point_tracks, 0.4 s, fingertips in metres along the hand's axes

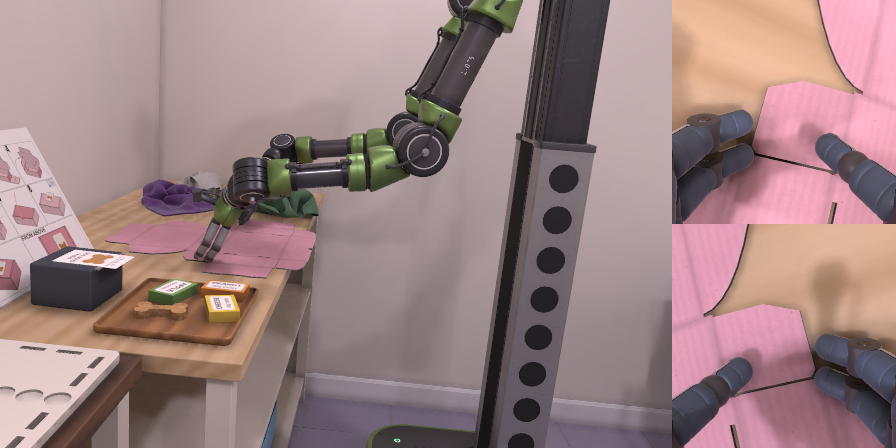R -274 -18 1712, -51 85 8, 20 3 98, 39, tips 0 -29 145, 12 28 147, -12 27 146. L -293 55 1391, -52 78 34, -10 -45 89, 39, tips 0 29 146, 12 -28 147, -12 -26 146. Base. Camera 414, 8 -97 -22
0: (257.1, 178.9, 1.702)
1: (231.1, 216.1, 1.683)
2: (238.8, 217.0, 1.741)
3 thumb: (0.000, -0.029, 0.145)
4 index: (0.012, 0.028, 0.147)
5 middle: (-0.012, 0.027, 0.146)
10: (228.6, 204.9, 1.350)
11: (204.9, 241.2, 1.417)
12: (202.7, 254.0, 1.366)
13 thumb: (0.000, 0.029, 0.146)
14 index: (0.012, -0.028, 0.147)
15 middle: (-0.012, -0.026, 0.146)
base: (0.000, 0.000, 0.000)

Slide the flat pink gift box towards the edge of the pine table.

0: (282.1, 180.8, 1.704)
1: (258.9, 219.5, 1.683)
2: (266.2, 220.1, 1.743)
5 middle: (-0.012, 0.031, 0.148)
10: (260.6, 206.8, 1.351)
11: (239.4, 245.3, 1.420)
12: (239.2, 258.6, 1.366)
13 thumb: (0.000, 0.029, 0.145)
15 middle: (-0.012, -0.032, 0.148)
